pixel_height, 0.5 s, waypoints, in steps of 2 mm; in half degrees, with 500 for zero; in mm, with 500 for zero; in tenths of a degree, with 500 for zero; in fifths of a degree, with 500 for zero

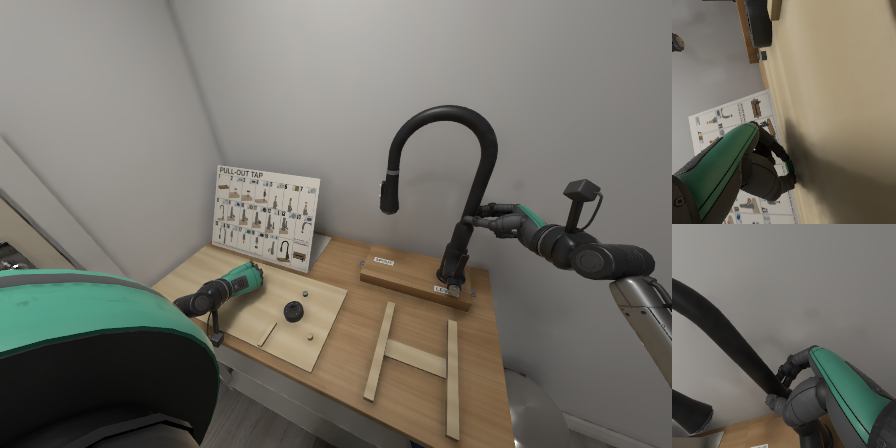R 297 308 419, -68 40 61, 66 0 75, 19, tips 25 29 123, 25 63 125, 8 62 124, -10 43 56, -22 42 51. L -294 530 468, -31 56 77, -93 0 -37, 8, tips 15 -30 124, 15 -62 126, 6 -44 74, -10 -40 66, -21 -39 60. Base. Head 32 31. Camera 1339, -3 59 81, 100 5 0

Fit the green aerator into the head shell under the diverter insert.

R471218515499500500485t502542478i496480491m497479489r500500500l500500500 L250276404500500500492t501485496i502516495m500500497r500500497l501500497
